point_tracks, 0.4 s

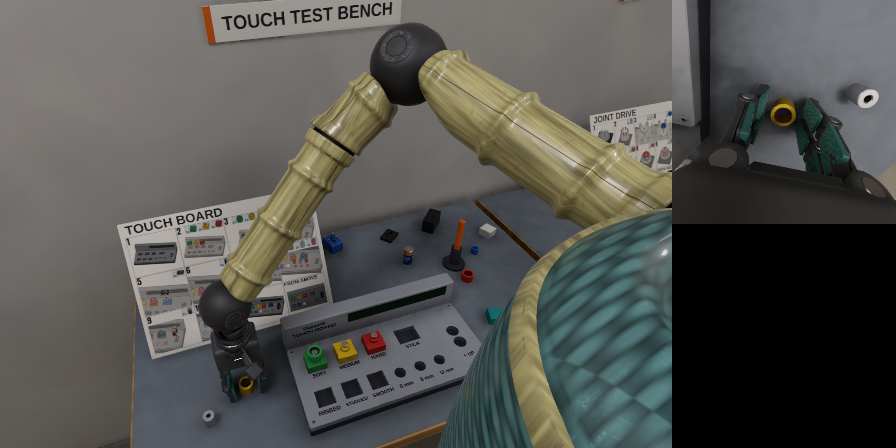R -182 319 860, 1 79 61, -94 21 -25, 45. Base. Camera 799, -1 -79 -61
0: (235.0, 344.6, 0.786)
1: (260.5, 376.3, 0.868)
2: (228.1, 386.4, 0.852)
base: (0.000, 0.000, 0.000)

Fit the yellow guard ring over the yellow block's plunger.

0: (235.4, 344.5, 0.786)
1: (251.0, 379.3, 0.863)
2: (238.4, 383.2, 0.856)
